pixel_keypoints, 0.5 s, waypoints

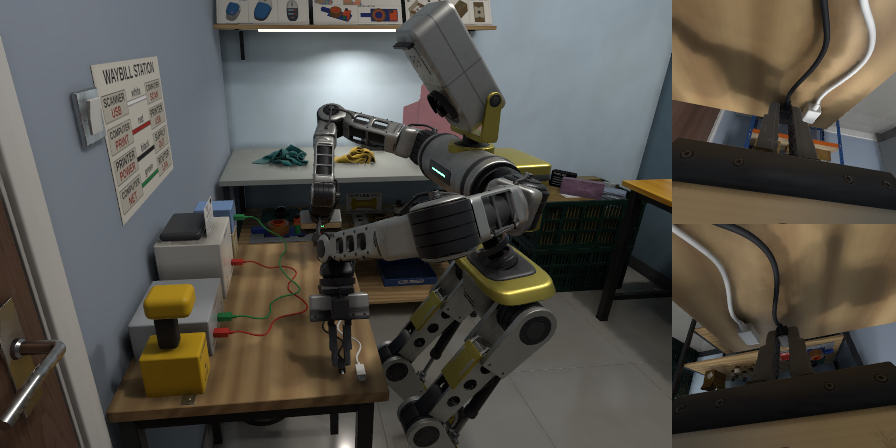R -51 51 1300, -8 61 79, -99 4 -13, 12. L 9 254 827, 5 99 -12, 100 -4 9, 12. Base. Camera 584, 0 -92 -39

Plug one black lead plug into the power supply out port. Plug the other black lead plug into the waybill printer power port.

R483451524470498502465498495 L489537579481624579473621591 B500500500
